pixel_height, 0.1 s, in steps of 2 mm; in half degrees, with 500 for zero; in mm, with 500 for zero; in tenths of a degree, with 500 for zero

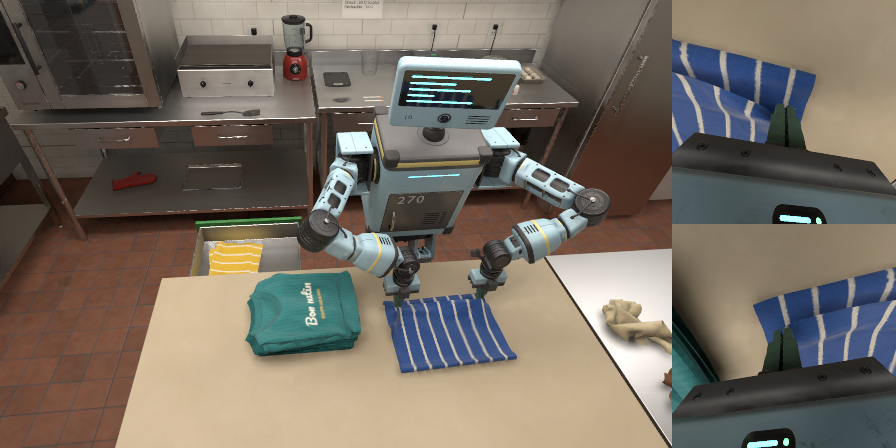R 243 1130 866, 0 100 0, 99 0 15, 2. L 536 1129 903, 0 100 0, 99 0 13, 2. Base. Camera 2004, 2 67 75, 100 -3 0

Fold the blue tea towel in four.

R396302435500500500498 L478294436500500500498 B500500500
